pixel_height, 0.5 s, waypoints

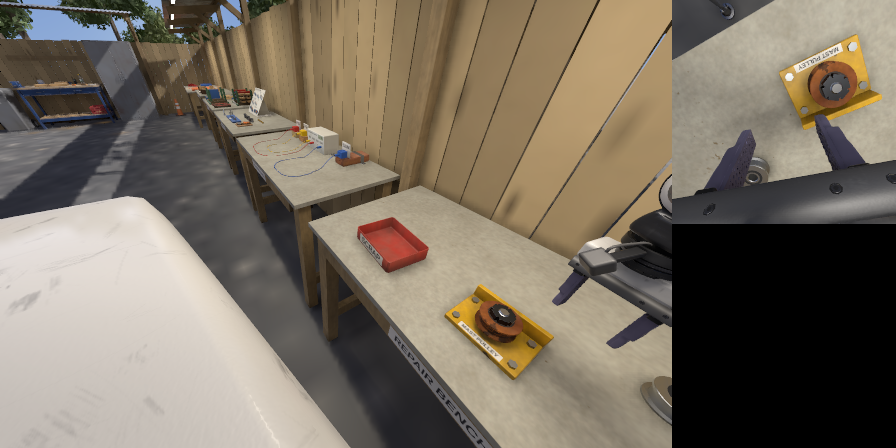R 404 332 202, 0 100 -1, -32 1 95, 66. Base. Camera 537, 0 59 81, 100 0 0

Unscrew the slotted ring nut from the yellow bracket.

R525298151501528500500 B500500500
